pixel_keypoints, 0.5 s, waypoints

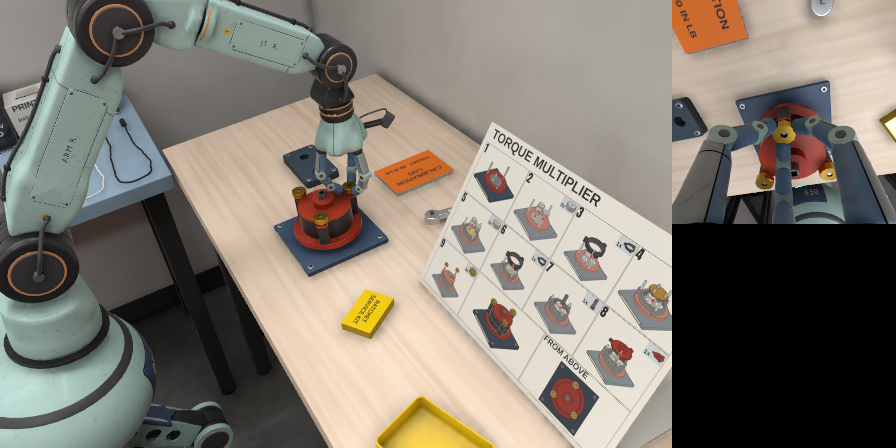R 24 -74 1206, 14 77 62, -27 63 -73, 21, tips 0 -19 146, 16 10 146, -16 8 146. Base. Camera 791, -14 -77 -62

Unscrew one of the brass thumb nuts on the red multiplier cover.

R503357500505436493517442507t500521488i473483481m527485481
